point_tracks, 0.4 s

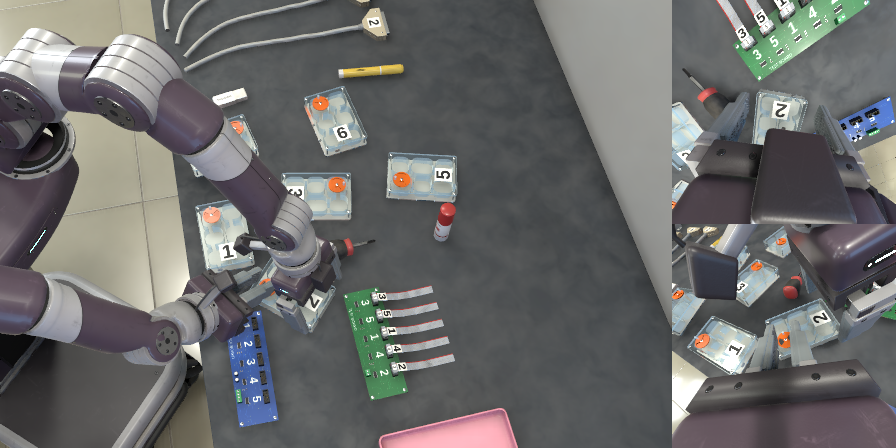R -119 92 1241, 58 -29 76, 72 62 -31, 21. L -31 116 1251, 17 53 83, -50 77 -40, 94. Camera 2027, 1 -45 -89
0: (204.1, 310.8, 1.150)
1: (249.9, 273.7, 1.247)
2: (267.8, 290.6, 1.234)
10: (298.9, 259.1, 1.152)
11: (296.4, 327.1, 1.229)
12: (333.1, 268.2, 1.274)

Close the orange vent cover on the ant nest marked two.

0: (214.1, 298.0, 1.167)
1: (258.8, 262.4, 1.264)
2: (276.6, 279.0, 1.251)
10: (305.0, 262.1, 1.148)
11: (300.3, 328.6, 1.227)
12: (336.9, 269.3, 1.271)
